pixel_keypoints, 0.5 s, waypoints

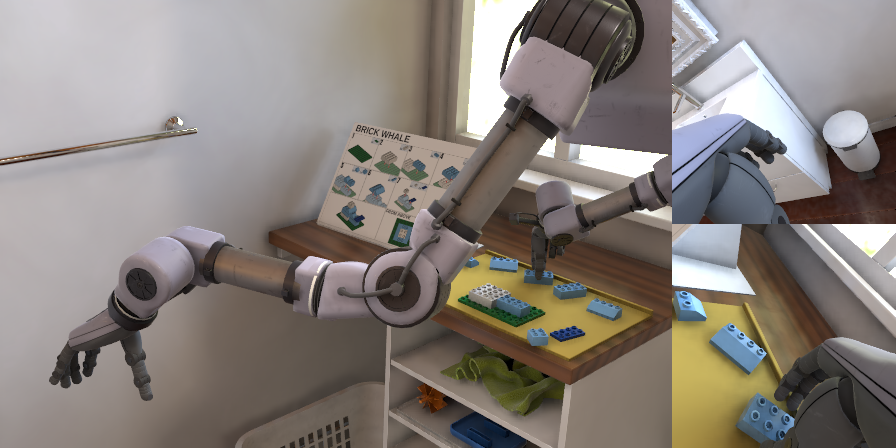R 462 103 1863, 0 94 33, 21 -33 92, 38, tips 15 20 125, 23 73 125, 5 74 126, -11 40 66, -27 37 59. L -317 225 1161, -1 94 34, 89 16 -43, 96, tips 15 12 123, 26 -105 124, 5 -106 125, -16 -106 122, -40 -102 103. Base. Camera 758, 1 -94 -34

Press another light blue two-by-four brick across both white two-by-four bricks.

R705497502700575508700566496t500510499i500494500m500493499r500500500l500500500 L271620500 B500500500
